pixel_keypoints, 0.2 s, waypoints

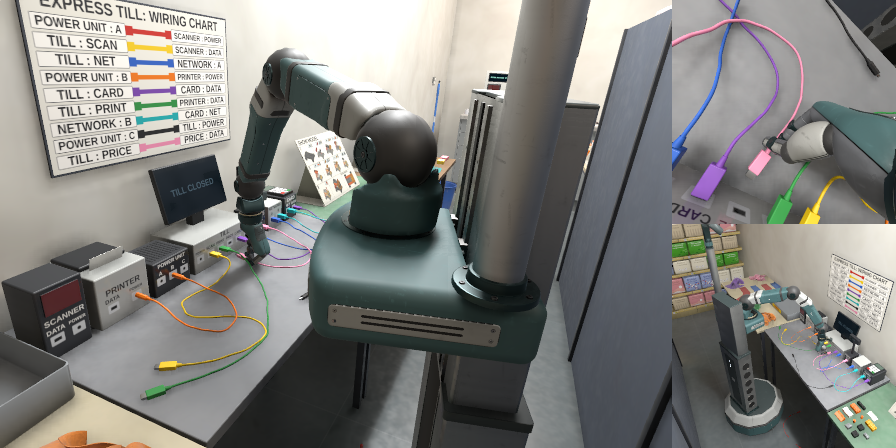R -257 104 1188, -55 61 58, 64 75 -18, 0, tips 37 46 121, 21 46 120, 5 37 70. Base. Camera 1343, 5 -93 -36

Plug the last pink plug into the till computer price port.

R429516500408548500413556500t500504499i500498499m500500500 B500500500
